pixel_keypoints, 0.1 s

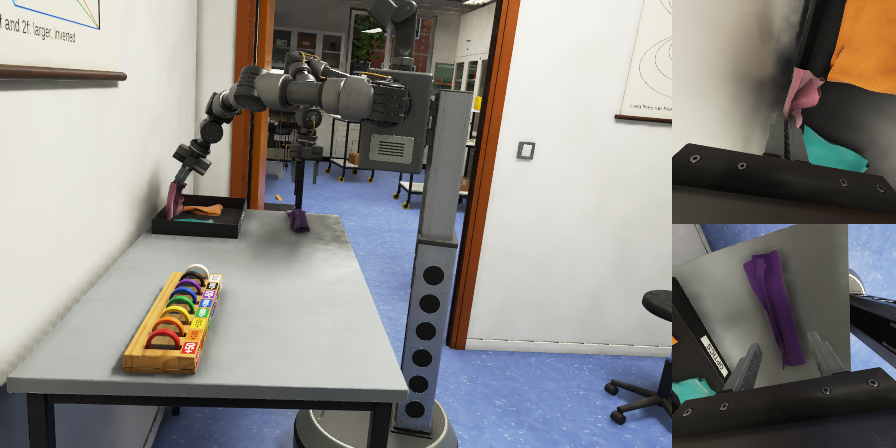R -109 -151 1831, -9 97 24, 99 7 8, 61. L -513 -128 1733, -57 80 16, 82 54 22, 3. Base. Camera 464, 9 -97 -25

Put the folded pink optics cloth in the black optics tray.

R470380500 L362396500343443500340439501 B500500500
